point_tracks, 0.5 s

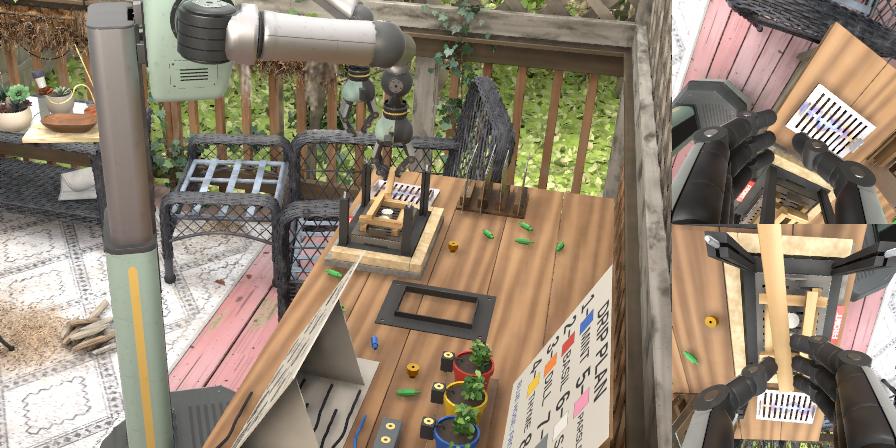R 140 -133 2168, -2 88 47, -99 -9 13, 11, tips 0 -15 144, 23 13 146, 0 14 146, -23 14 146. L 63 -272 2460, 0 89 46, 98 -8 17, 15, tips 0 17 145, 23 -16 147, 0 -16 147, -23 -16 147. Base. Camera 1113, 2 -88 -47
0: (393.5, 125.0, 2.112)
1: (397.5, 170.5, 2.166)
2: (385.0, 169.5, 2.170)
3: (0.000, -0.015, 0.144)
4: (0.023, 0.013, 0.146)
5: (0.000, 0.014, 0.146)
6: (-0.023, 0.014, 0.146)
10: (357.9, 86.5, 2.405)
11: (363.3, 126.6, 2.463)
12: (351.1, 127.4, 2.457)
13: (0.000, 0.017, 0.145)
14: (0.023, -0.016, 0.147)
15: (0.000, -0.016, 0.147)
16: (-0.023, -0.016, 0.147)
base: (0.000, 0.000, 0.000)

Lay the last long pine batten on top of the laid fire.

0: (399.0, 130.7, 2.172)
1: (400.6, 174.8, 2.226)
2: (393.0, 173.8, 2.231)
3: (0.000, -0.003, 0.139)
4: (0.023, 0.005, 0.143)
5: (0.000, 0.008, 0.144)
6: (-0.023, 0.007, 0.144)
10: (358.0, 86.5, 2.405)
11: (363.5, 126.7, 2.464)
12: (351.1, 127.5, 2.458)
13: (0.000, 0.018, 0.145)
14: (0.023, -0.017, 0.146)
15: (0.000, -0.016, 0.146)
16: (-0.023, -0.016, 0.146)
